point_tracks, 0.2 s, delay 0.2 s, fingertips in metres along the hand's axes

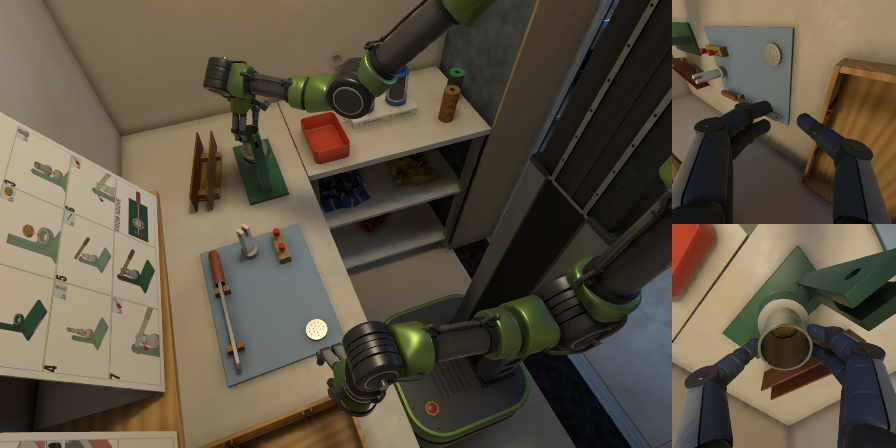R -256 -275 1217, 1 62 79, -33 74 -58, 48, tips 0 -33 145, 12 32 147, -12 32 147. L -12 283 783, -36 12 93, 23 97 -4, 28, tips 0 23 145, 12 -22 147, -12 -22 147. Base. Camera 993, -2 -60 -80
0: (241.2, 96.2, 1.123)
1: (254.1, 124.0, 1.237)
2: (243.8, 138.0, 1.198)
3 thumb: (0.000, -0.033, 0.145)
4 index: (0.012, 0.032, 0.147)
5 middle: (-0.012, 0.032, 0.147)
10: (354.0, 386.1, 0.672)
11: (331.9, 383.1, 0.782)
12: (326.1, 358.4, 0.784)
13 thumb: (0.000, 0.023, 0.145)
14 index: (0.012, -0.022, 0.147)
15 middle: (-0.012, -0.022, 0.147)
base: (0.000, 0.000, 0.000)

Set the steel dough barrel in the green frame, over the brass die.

0: (242.3, 96.4, 1.125)
1: (254.0, 125.5, 1.235)
2: (246.2, 136.5, 1.204)
3 thumb: (0.000, -0.017, 0.142)
4 index: (0.012, 0.019, 0.144)
5 middle: (-0.012, 0.019, 0.144)
10: (354.0, 386.2, 0.672)
11: (331.9, 383.3, 0.782)
12: (326.1, 358.4, 0.784)
